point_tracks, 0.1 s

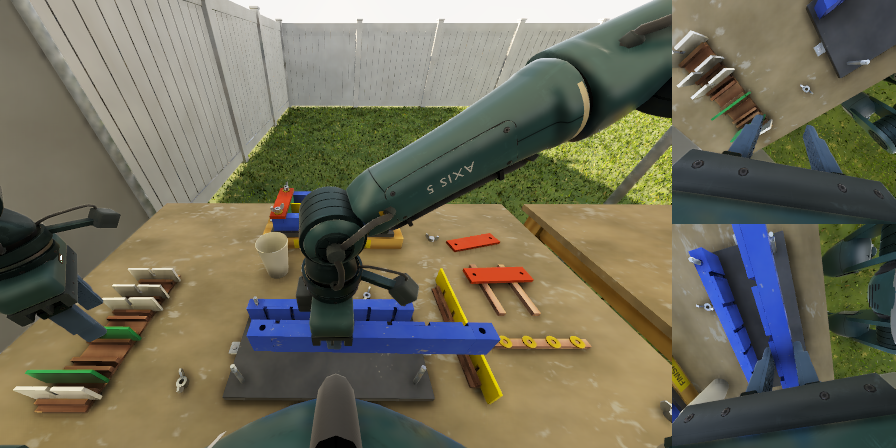R -2 166 349, 1 79 62, -2 62 -79, 26. L -369 138 338, 0 79 62, 68 45 -58, 57. Base. Head 0 38. Camera 533, 0 -79 -62
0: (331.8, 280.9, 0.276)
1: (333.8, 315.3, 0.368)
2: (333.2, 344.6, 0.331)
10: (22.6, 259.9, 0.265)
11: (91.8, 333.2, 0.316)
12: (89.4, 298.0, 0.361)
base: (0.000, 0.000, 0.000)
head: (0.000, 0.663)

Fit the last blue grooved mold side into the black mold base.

0: (292.3, 297.4, 0.271)
1: (303.7, 335.9, 0.353)
2: (302.1, 349.8, 0.337)
10: (22.0, 260.1, 0.264)
11: (91.6, 333.4, 0.316)
12: (89.1, 298.1, 0.360)
